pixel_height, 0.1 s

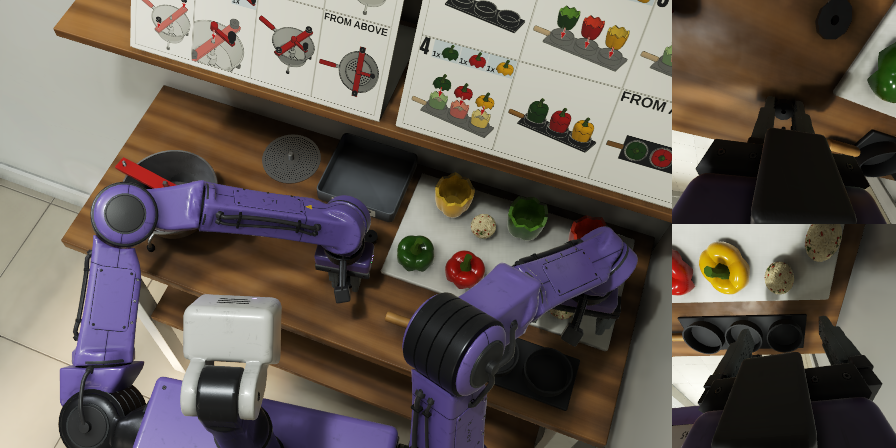R 329 1160 478, 0 100 0, 97 0 -22, 94. L -34 1253 597, 0 100 0, 98 0 -22, 27. Base. Camera 1268, -4 87 50, 100 4 0

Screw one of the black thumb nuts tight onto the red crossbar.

R567317108 L345276030500500500474 B500500500
